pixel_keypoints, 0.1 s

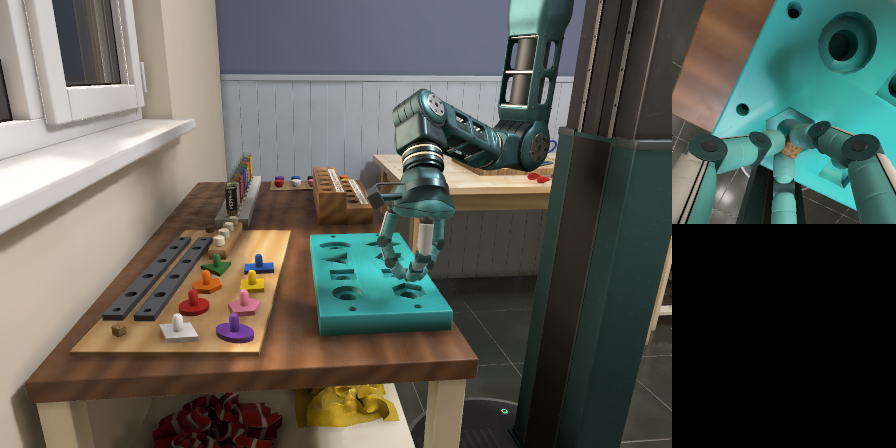R 114 74 699, -9 97 24, -9 -25 96, 9, tips 0 -8 149, 13 7 152, -13 8 152. Base. Camera 1154, 1 -95 -31

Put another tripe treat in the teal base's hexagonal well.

R585455499576574504573567492t500500500i490495495m510495495 B500500500
